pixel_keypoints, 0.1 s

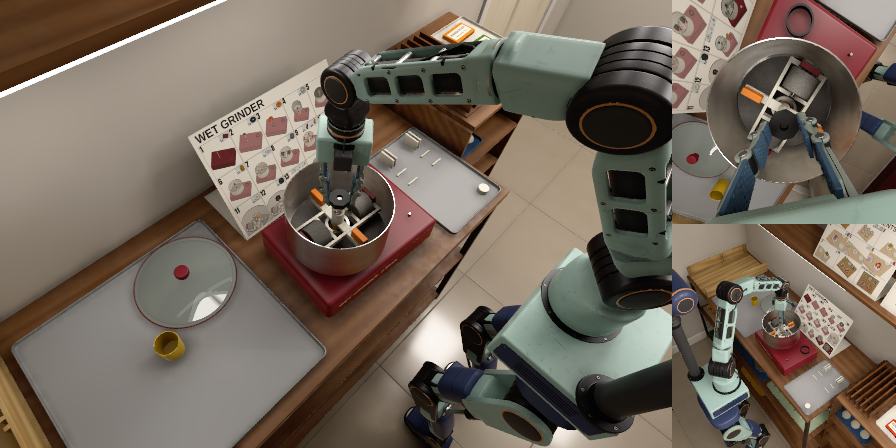R 8 -63 844, -4 54 84, 100 8 0, 42. Base. Camera 926, 4 -54 -84

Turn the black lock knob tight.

R505393500492446507514460493 B500500500
